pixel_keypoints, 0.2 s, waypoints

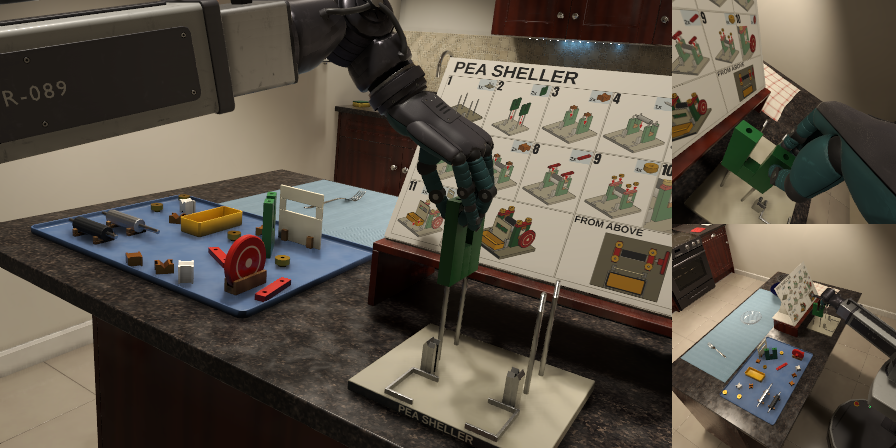R 136 -17 698, 7 91 41, 86 15 -48, 10, tips 16 37 121, 20 62 123, 3 61 123, -13 78 119, -28 82 106. Base. Camera 381, 7 -95 -29

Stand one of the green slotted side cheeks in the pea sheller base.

R617352510608502506624507513t504531483i500483495m501487494l500500500
